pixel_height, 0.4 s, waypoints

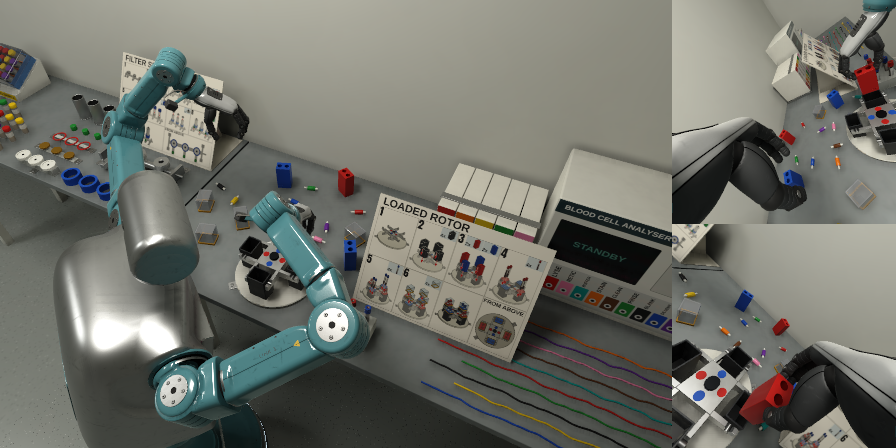R -93 898 774, 1 100 -1, 46 0 89, 39, tips 15 20 124, 21 74 125, 4 74 125. L -286 783 1039, 0 100 0, -99 0 -13, 47, tips 15 -16 124, 21 -78 125, 4 -78 126. Base. Camera 1092, 0 74 68, 100 0 0

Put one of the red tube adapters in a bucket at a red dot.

R295242176500498501485t501519496i500487497m500494498 L227134310500500500501t500500500i500500500m500500500 B500500500
